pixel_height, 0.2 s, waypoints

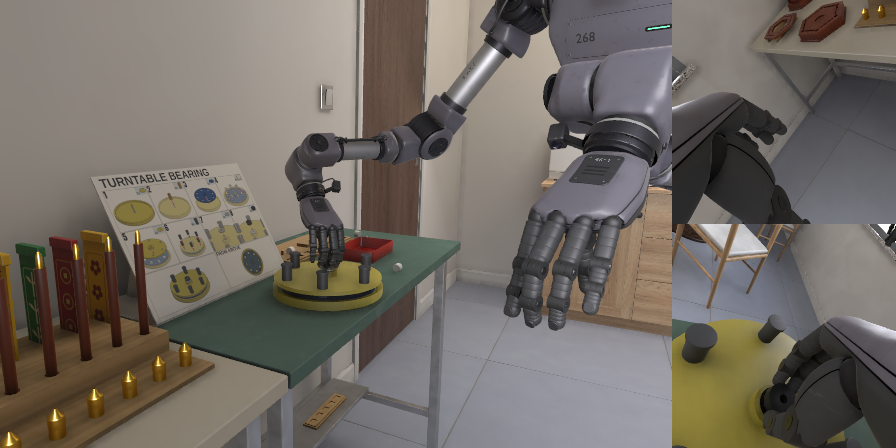R -15 286 1044, -1 100 0, 46 1 -89, 25, tips 16 28 124, 22 68 125, 5 69 126, -12 62 122, -32 63 109. L 213 156 450, 0 100 0, 79 0 61, 96, tips 15 12 123, 26 -105 124, 5 -106 125, -16 -106 122, -40 -102 103. Base. Camera 360, 0 19 98, 100 -1 0

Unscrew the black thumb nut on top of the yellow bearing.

R327259075500468498502t500499501i500501500m500501500r500501500l500501500 L557293204500500500500 B500500500
